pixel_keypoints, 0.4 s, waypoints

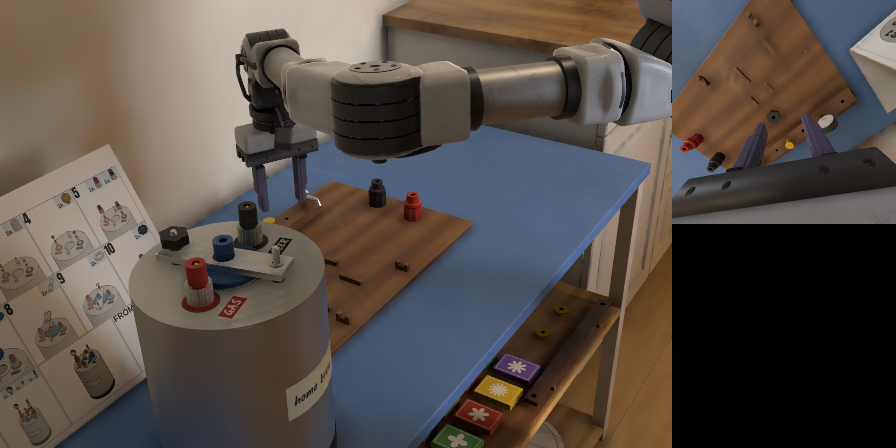R -81 -40 1321, 5 87 50, -90 25 -34, 49. Base. Camera 776, -5 -86 -51

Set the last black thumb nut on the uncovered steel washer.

R454410564477500563441520559 B500500500
